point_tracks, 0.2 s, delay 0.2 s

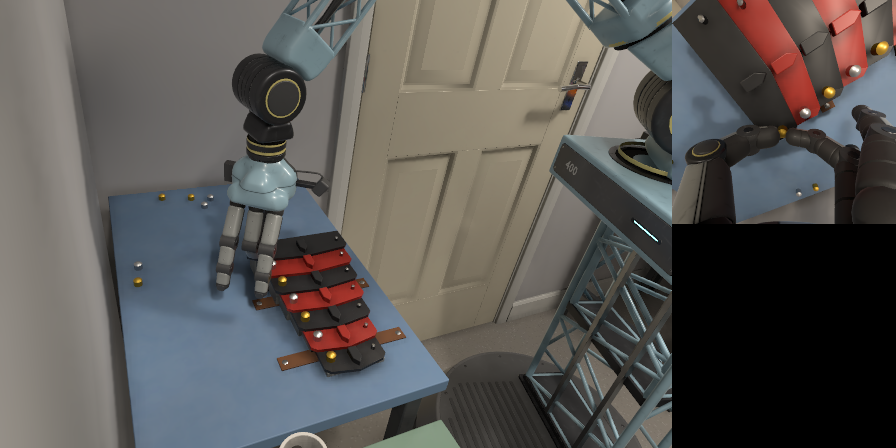R -128 41 825, -12 84 54, -18 51 -84, 6, tips 0 -17 158, 30 97 175, 0 12 160, -30 100 174. Camera 555, 11 -83 -54
0: (263.5, 185.7, 0.761)
1: (263.1, 242.7, 0.836)
2: (258.4, 251.1, 0.814)
3: (0.000, -0.017, 0.158)
4: (0.030, 0.097, 0.175)
5: (0.000, 0.012, 0.160)
6: (-0.030, 0.100, 0.174)

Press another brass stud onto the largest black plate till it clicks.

0: (263.4, 192.4, 0.768)
1: (262.6, 249.3, 0.841)
2: (259.0, 255.8, 0.824)
3: (0.000, 0.003, 0.145)
4: (0.030, 0.095, 0.176)
5: (0.000, -0.016, 0.140)
6: (-0.030, 0.096, 0.176)
